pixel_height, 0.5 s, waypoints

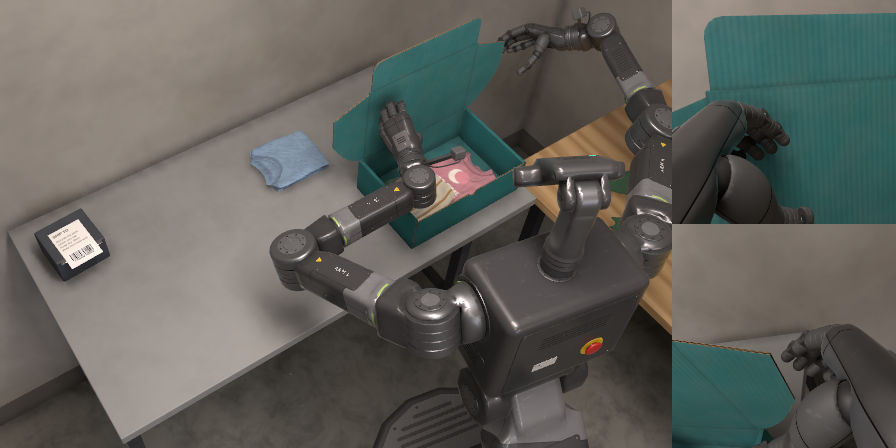R 469 1309 1500, -73 58 -36, -44 0 90, 83, tips 15 -2 124, 21 96 125, 4 96 125, -13 97 122, -27 93 108. L 210 1318 1284, 18 55 82, 54 64 -55, 62, tips 15 -8 125, 21 -86 125, 4 -86 125, -13 -86 121, -27 -88 109. Base. Camera 1560, 3 80 60, 100 -3 0

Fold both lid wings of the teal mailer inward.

R499061250501501500500t500500500i500500500m500500500r500500500l499504498 L405121235501499500501t500500500i500500500m500500500r500501500l500500500 B500500500
